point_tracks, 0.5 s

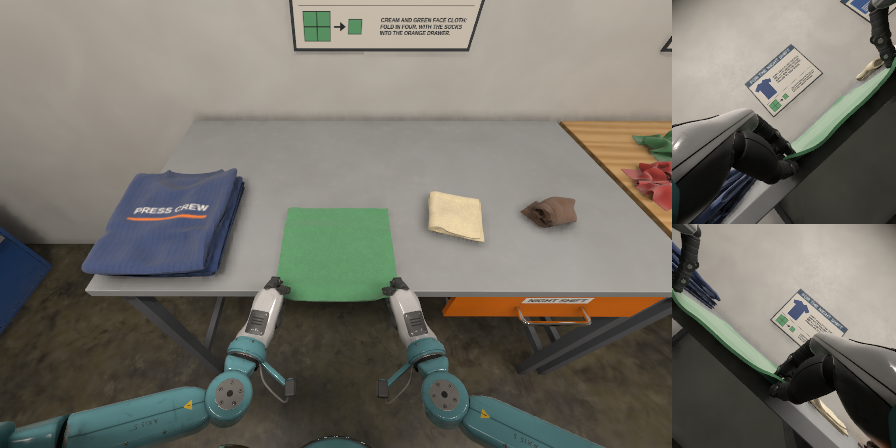R 115 151 620, -13 -10 99, -12 -99 -11, 3, tips 15 36 126, 22 53 126, 3 54 127. L -113 150 621, 13 -10 99, -12 99 11, 2, tips 15 -35 124, 21 -52 126, 4 -53 125. Base. Head 0 49. Camera 1398, 0 -66 -75
0: (409.2, 316.3, 0.502)
1: (388.5, 298.2, 0.621)
2: (387.5, 288.1, 0.619)
3: (0.015, 0.036, 0.126)
4: (0.022, 0.053, 0.126)
5: (0.003, 0.054, 0.127)
10: (261.8, 315.3, 0.502)
11: (282.2, 297.4, 0.622)
12: (283.3, 287.4, 0.619)
13: (0.015, -0.035, 0.124)
14: (0.021, -0.052, 0.126)
15: (0.004, -0.053, 0.125)
base: (0.000, 0.000, 0.000)
head: (0.001, 0.850)

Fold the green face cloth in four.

0: (409.3, 315.1, 0.500)
1: (388.5, 297.9, 0.619)
2: (387.6, 288.9, 0.617)
3: (0.021, 0.080, 0.102)
4: (0.017, 0.024, 0.111)
5: (0.005, 0.035, 0.117)
10: (261.4, 314.3, 0.499)
11: (282.2, 297.3, 0.619)
12: (283.2, 288.3, 0.617)
13: (0.017, -0.054, 0.119)
14: (0.020, -0.038, 0.121)
15: (0.004, -0.042, 0.123)
